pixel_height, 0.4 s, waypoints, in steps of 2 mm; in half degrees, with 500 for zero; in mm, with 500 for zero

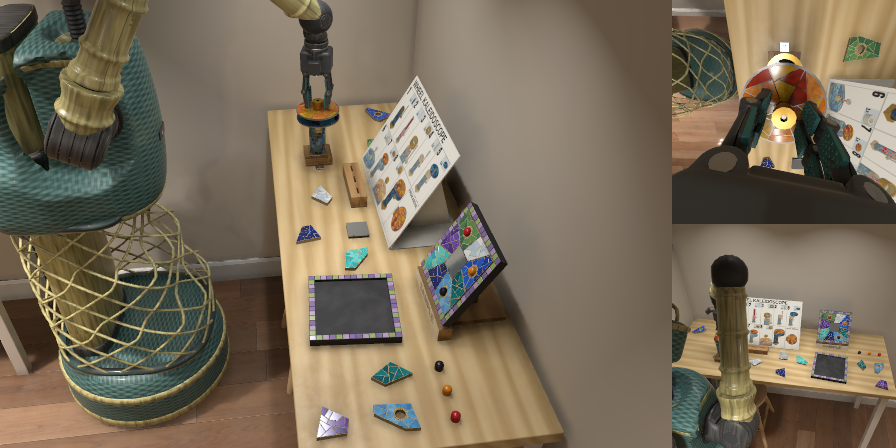R -51 806 1561, 0 100 1, 99 0 -15, 41. Camera 1808, 0 62 78, 100 0 0

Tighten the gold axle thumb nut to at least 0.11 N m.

R316093509499501500501
